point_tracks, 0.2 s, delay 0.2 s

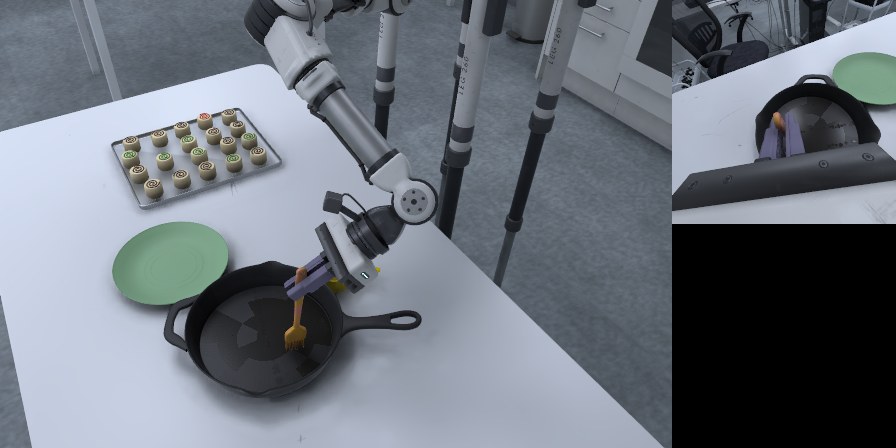R -62 98 886, -79 58 18, -32 -66 68, 6. Base. Camera 1590, 0 -73 -68
0: (357.7, 242.0, 0.865)
1: (296.8, 293.9, 0.878)
2: (292.0, 281.2, 0.895)
base: (0.000, 0.000, 0.000)

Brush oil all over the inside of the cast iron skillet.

0: (362.9, 257.2, 0.844)
1: (300.4, 309.6, 0.858)
2: (296.5, 299.6, 0.872)
